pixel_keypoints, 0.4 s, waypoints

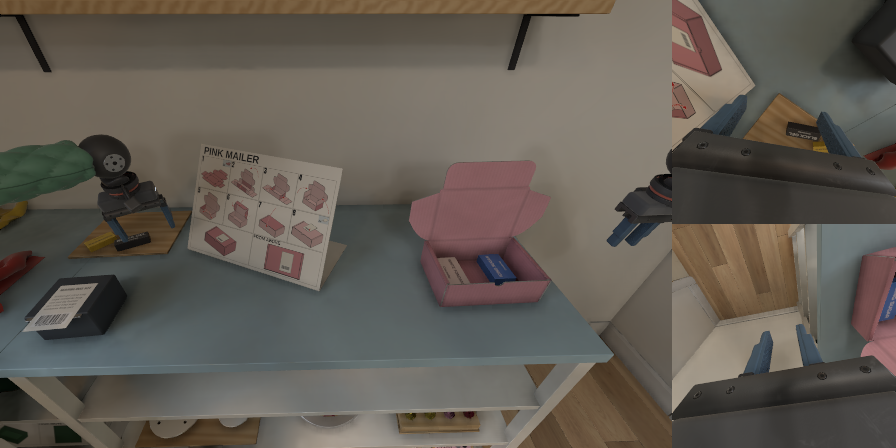R 643 35 664, -1 73 69, -100 4 -5, 34. L -476 13 753, -1 73 69, -89 31 -34, 98. Base. Head -2 35. Camera 560, 0 -81 -58

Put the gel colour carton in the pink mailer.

R825459501 L268443597260508576312487591 B500500500
